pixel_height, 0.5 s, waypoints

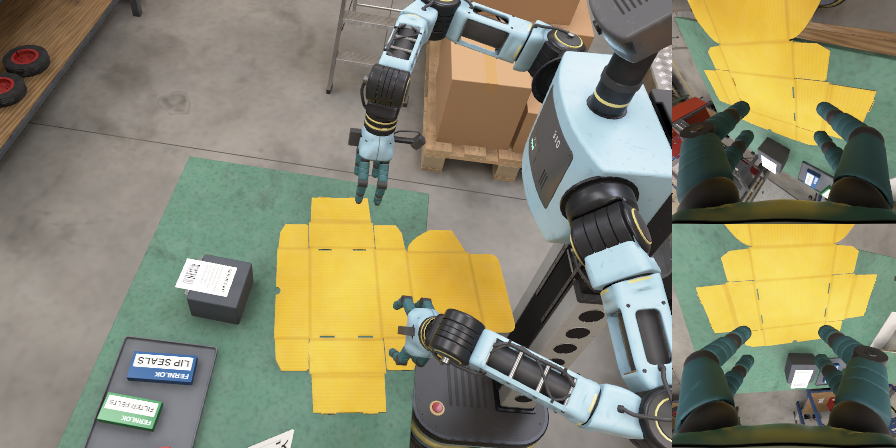R 113 853 786, -7 99 -16, -1 -16 -99, 70, tips 19 -42 131, 19 44 132, -19 44 132, -19 -44 132. L 186 966 519, -20 85 50, -8 49 -87, 69, tips 19 42 131, 19 -44 131, -19 -44 131, -19 44 131. Base. Camera 1135, 4 78 62, 100 -6 0

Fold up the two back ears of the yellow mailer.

R376187212480494507472t500513500i500486500m500486500r500514500 L401339129500500500474t500487500i500515500m500515500r500485500 B500500500
